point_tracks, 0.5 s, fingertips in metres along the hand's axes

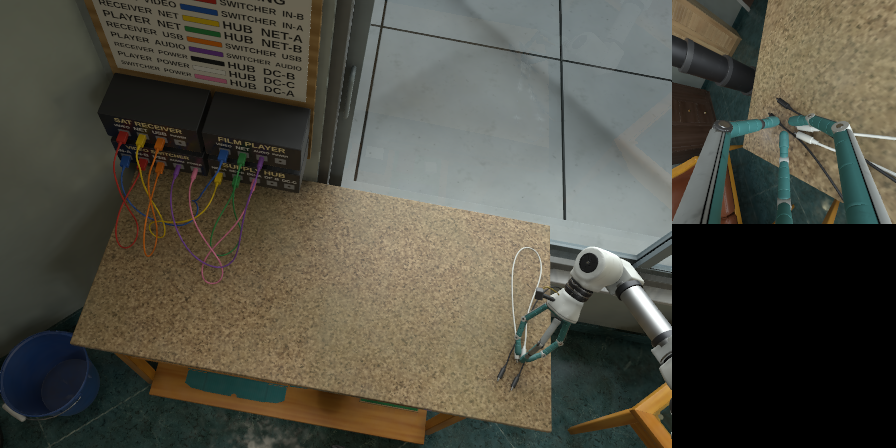R 470 329 1414, -46 80 38, 37 -22 90, 17, tips 0 -15 200, 13 7 200, -13 7 199. Base. Camera 1419, 8 -44 -89
0: (552.2, 319.5, 1.368)
1: (522.6, 358.1, 1.397)
2: (523.6, 351.8, 1.430)
3 thumb: (0.000, -0.015, 0.200)
4 index: (0.013, 0.007, 0.200)
5 middle: (-0.013, 0.007, 0.199)
base: (0.000, 0.000, 0.000)

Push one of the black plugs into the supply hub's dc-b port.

0: (560.7, 324.6, 1.367)
1: (530.5, 362.9, 1.396)
2: (531.4, 356.6, 1.429)
4 index: (0.012, 0.006, 0.200)
5 middle: (-0.012, 0.008, 0.199)
